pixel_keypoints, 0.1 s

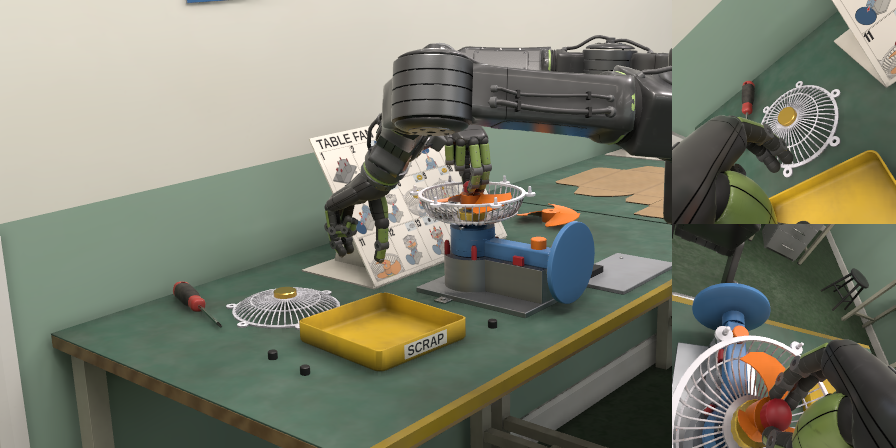R 237 -72 1679, 5 97 25, 26 23 -94, 22, tips 15 28 124, 24 66 125, 5 65 125, -10 42 56, -22 42 51. L 41 41 1515, 5 96 26, 73 14 -67, 54, tips 15 -12 124, 24 -81 125, 6 -81 125, -10 -41 66, -21 -39 59. Base. Camera 557, -5 -97 -25

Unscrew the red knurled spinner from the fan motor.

R633335500630435496636439504t500512497i499494498m501494498r499500500l501499501 L521427500543544499506532501t500501500i500499500m500500500r500500500l500500500 B500500500
